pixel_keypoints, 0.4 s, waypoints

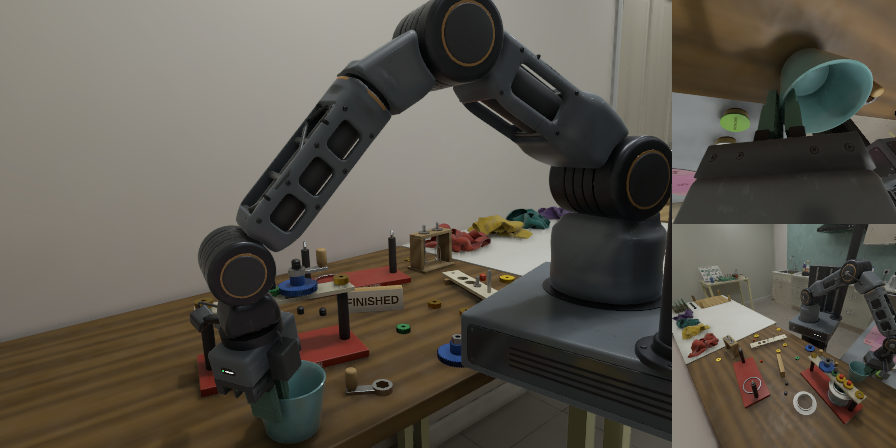R -79 217 518, 14 93 34, 45 -37 82, 7. Base. Camera 365, -6 -98 -19

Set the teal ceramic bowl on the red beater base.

R411455521427600523437587516 B500500500
